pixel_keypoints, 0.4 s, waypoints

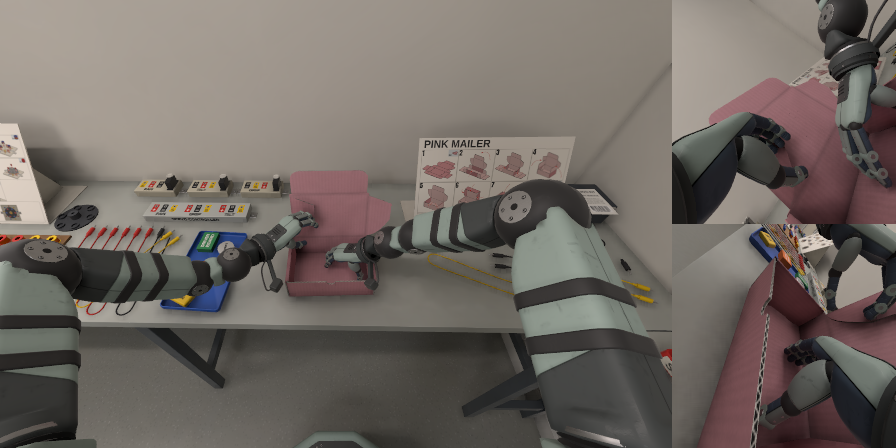R 21 128 743, -3 66 75, -88 -37 29, 81, tips 13 -7 103, 18 89 104, 4 87 106, -10 90 102. L -70 25 698, 49 10 87, -48 86 17, 40, tips 13 -13 104, 18 -66 105, 3 -66 105, -10 -64 102. Base. Head 0 47. Camera 1445, 0 -68 -73

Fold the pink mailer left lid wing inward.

R508534514523585510493564510t500502501i500500500m500505500r500500500 L442504509467525508478496508t500500500i500500500m501500500r499496501 B500500500
